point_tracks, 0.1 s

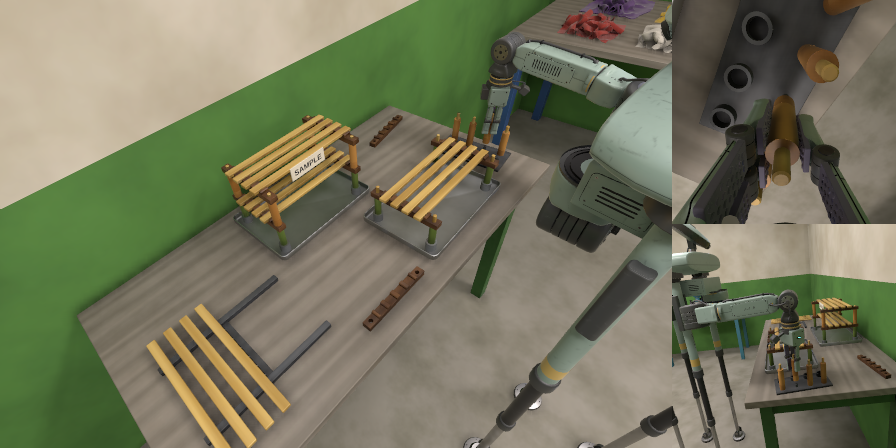R 499 -317 1184, 10 68 73, 22 -73 65, 20. Base. Camera 1552, -10 -68 -73
0: (496.9, 90.2, 1.097)
1: (489.0, 128.6, 1.171)
2: (488.3, 121.9, 1.197)
base: (0.000, 0.000, 0.000)

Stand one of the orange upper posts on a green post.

0: (498.4, 78.7, 1.056)
1: (489.9, 117.5, 1.136)
2: (489.5, 114.1, 1.150)
